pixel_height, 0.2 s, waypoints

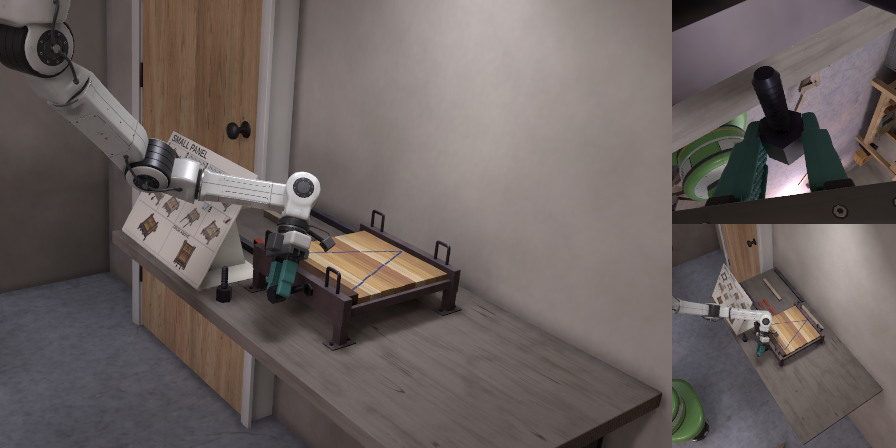R -58 742 1557, -14 79 -59, 55 -43 -71, 31. Base. Camera 842, 3 35 94, 100 -8 0

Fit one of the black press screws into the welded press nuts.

R279293090500500500469 B500500500
